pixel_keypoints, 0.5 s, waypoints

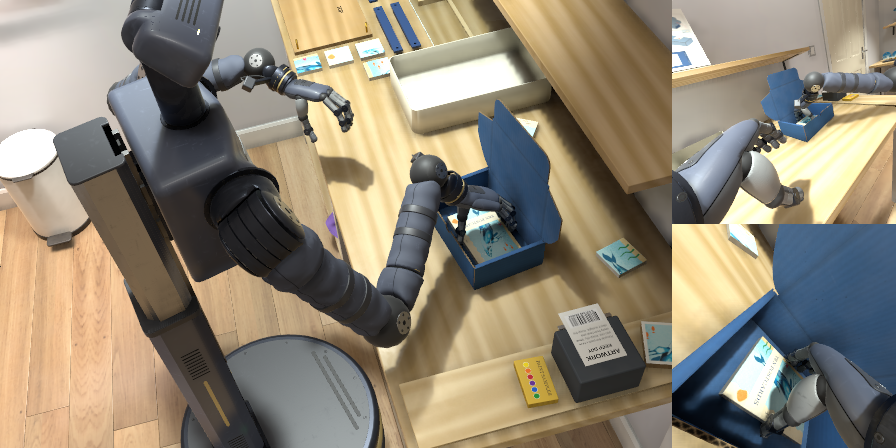R 314 12 1575, 21 79 57, 93 -35 14, 96, tips 15 -8 124, 21 103 125, 4 102 126, -13 98 121, -28 98 106. L -17 -208 1657, 40 88 27, -83 22 52, 70, tips 15 -4 124, 21 -89 125, 4 -89 125, -13 -90 122, -27 -91 109. Base. Camera 2030, -13 -65 -75

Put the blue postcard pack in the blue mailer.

R639439501620523501670493501t499498499i499502499m500503500r500503500l500501499 L470287500t500499500i500500500m500500500r500500500l500500500
